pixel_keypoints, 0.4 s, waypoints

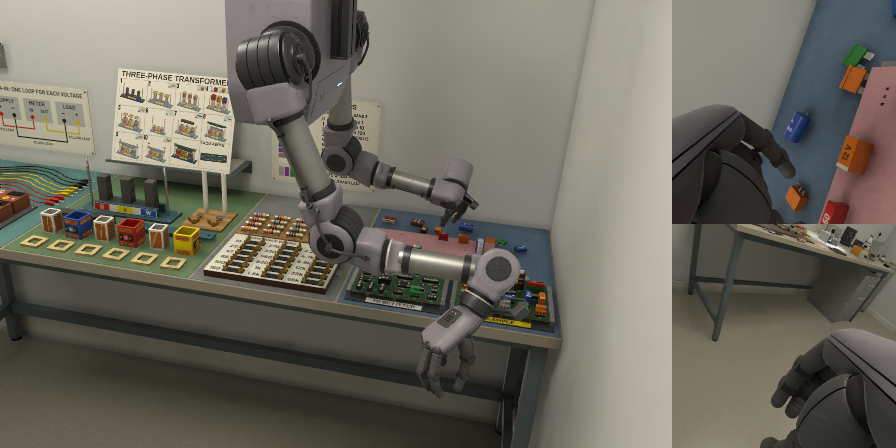R 196 285 1142, 0 97 23, -92 9 -38, 26, tips 15 26 124, 22 67 125, 5 67 125, -11 40 66, -27 38 59. L 331 -11 1913, -35 72 59, -63 29 -73, 23, tips 15 -20 124, 23 -73 126, 5 -44 74, -11 -40 66, -27 -37 60. Base. Camera 844, 3 -91 -42

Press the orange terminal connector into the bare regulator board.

R612645500622737501598744499t500500500i500500500m500500500r500500500l500500500 L629448521604496516608486522t500500500i500500500m500500500r500500500l500500500 B500499501
